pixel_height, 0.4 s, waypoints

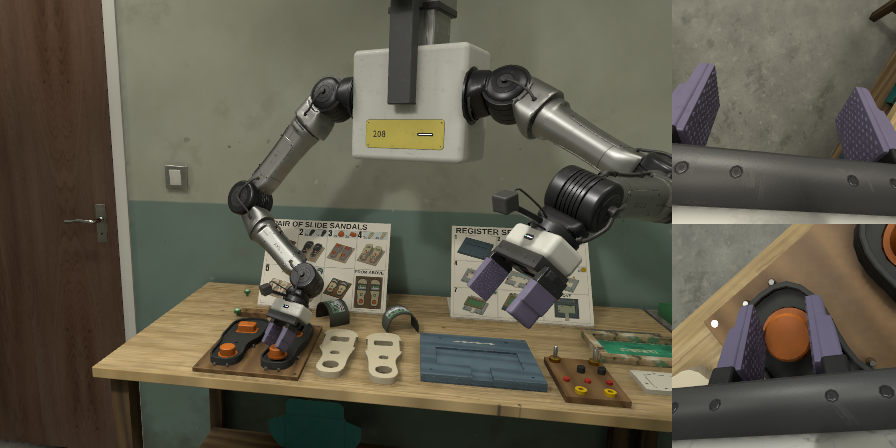R -141 513 1142, -41 75 -51, -78 0 63, 34. L 223 221 640, -62 77 -14, -21 0 98, 94. Base. Camera 576, 0 19 98, 100 -1 0

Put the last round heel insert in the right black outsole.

R275345054500500500490 L500298355
